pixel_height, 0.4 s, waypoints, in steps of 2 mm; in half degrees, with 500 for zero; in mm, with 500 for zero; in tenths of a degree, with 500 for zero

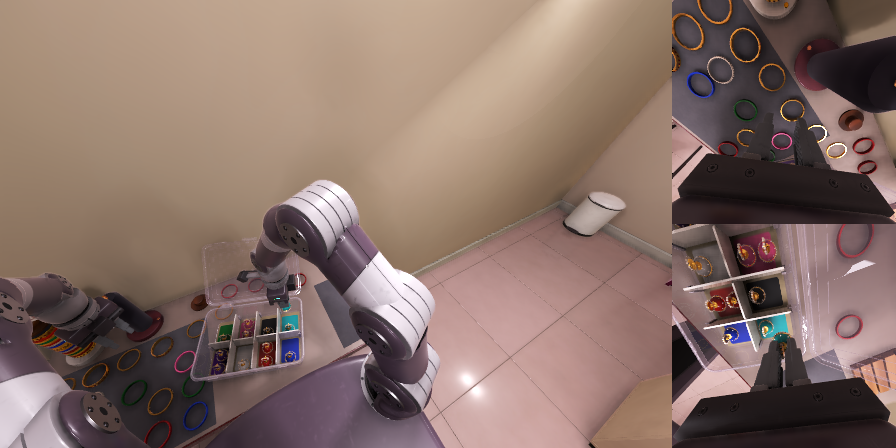R -157 644 325, 1 100 0, -15 0 99, 11. L -573 628 217, 1 100 0, 32 0 95, 30. Base. Camera 1618, 0 70 72, 100 0 0

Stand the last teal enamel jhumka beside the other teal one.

R286308459500498500490 L119335495 B500500500
